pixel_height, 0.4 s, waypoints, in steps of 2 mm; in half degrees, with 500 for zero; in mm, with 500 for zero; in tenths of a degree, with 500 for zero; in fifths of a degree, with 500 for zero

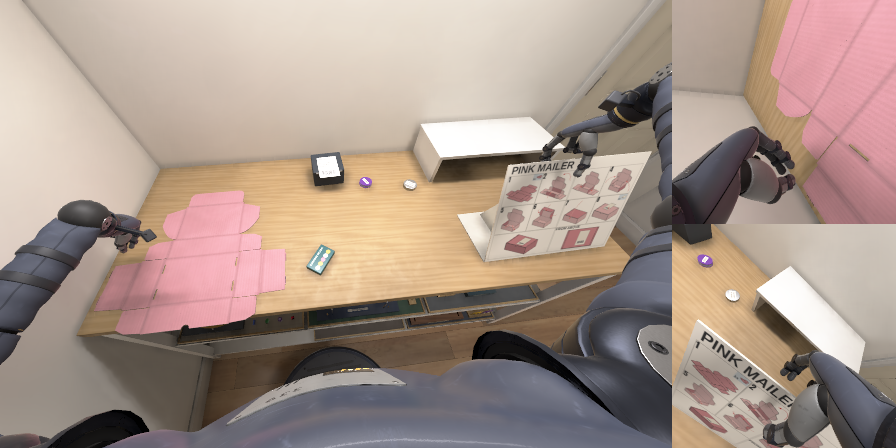R 604 399 475, 7 94 -34, -18 34 92, 70, tips 15 4 124, 23 89 125, 7 89 125, -10 41 65, -22 39 60. L -602 560 321, -49 83 -28, 10 -26 -96, 5, tips 15 -37 124, 24 -57 126, 6 -57 125, -10 -40 66, -22 -39 60. Base. Head -10 55. Camera 1449, 0 81 58, 100 0 0

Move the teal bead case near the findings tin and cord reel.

R558146551503497501499t500500500i500500500m500500500r500500500l500500500 L125245444500500500499t500500500i500500500m501500500r500500500l500500500
